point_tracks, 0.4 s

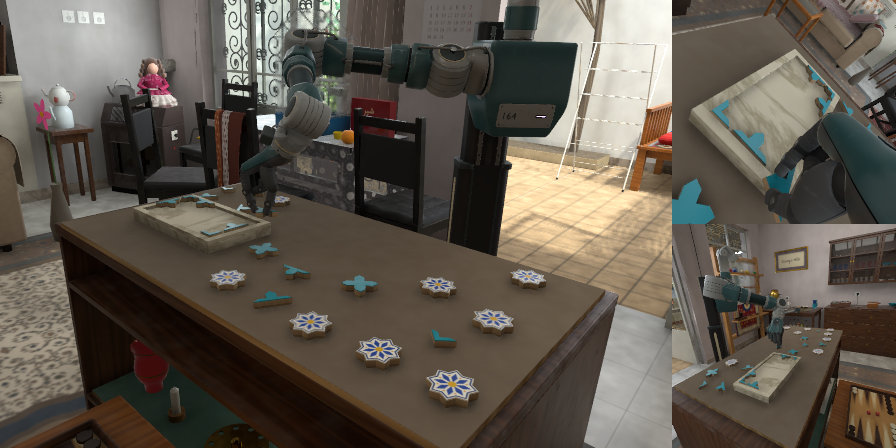R -158 -34 1058, -3 94 33, -88 -18 45, 7, tips 15 30 124, 16 58 126, 7 45 63, -10 42 56, -22 42 51. Base. Camera 1229, 3 -94 -33
0: (257.0, 148.8, 1.019)
1: (263.7, 207.6, 1.052)
2: (253.1, 205.4, 1.064)
3: (0.015, 0.030, 0.124)
4: (0.016, 0.058, 0.126)
5: (0.007, 0.045, 0.063)
6: (-0.010, 0.042, 0.056)
7: (-0.022, 0.042, 0.051)
base: (0.000, 0.000, 0.000)

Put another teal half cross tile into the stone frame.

0: (233.3, 146.5, 1.076)
1: (238.2, 202.2, 1.109)
2: (232.8, 200.2, 1.122)
3: (0.016, 0.039, 0.122)
4: (0.018, 0.049, 0.123)
5: (0.007, 0.045, 0.064)
6: (-0.011, 0.042, 0.057)
7: (-0.021, 0.042, 0.050)
